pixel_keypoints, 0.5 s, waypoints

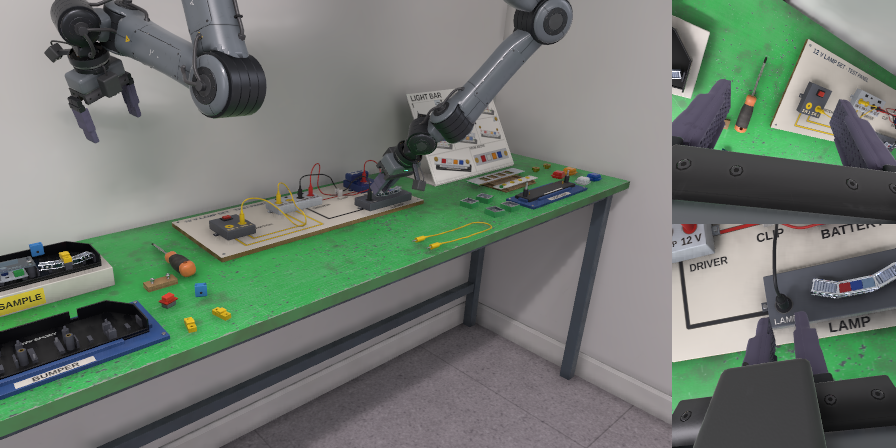R 116 -97 1437, -42 52 74, 78 -20 59, 22. L -441 -201 1084, 1 70 71, 57 -59 57, 94. Base. Camera 1320, 2 -93 -37

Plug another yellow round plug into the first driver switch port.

R590373461551415452564423451 L259265500 B501500500
